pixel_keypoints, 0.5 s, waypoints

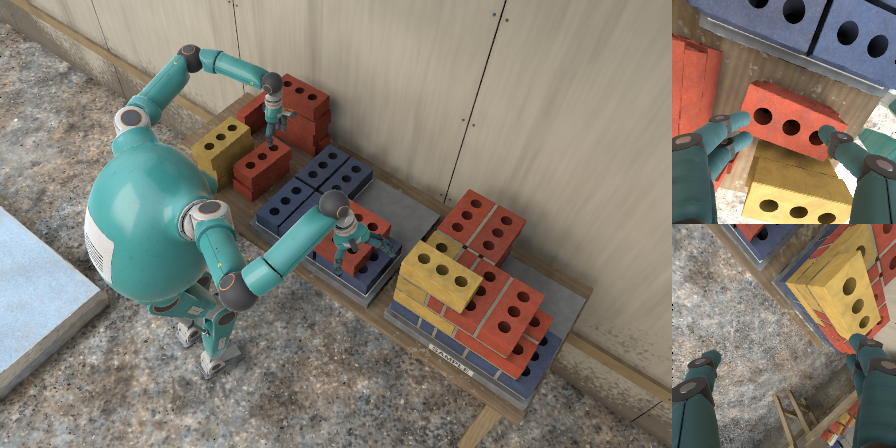R 74 94 1473, 33 59 74, 92 -37 -11, 126, tips 0 -75 146, 12 74 147, -12 74 147. L -219 -326 2041, -4 60 80, -35 74 -57, 69, tips 0 44 146, 12 -42 146, -12 -41 146. Base. Camera 1704, 4 -59 -80

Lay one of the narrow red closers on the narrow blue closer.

R513513500 L427274526430323527427303524t500497500i500501500m500501500 B500500500
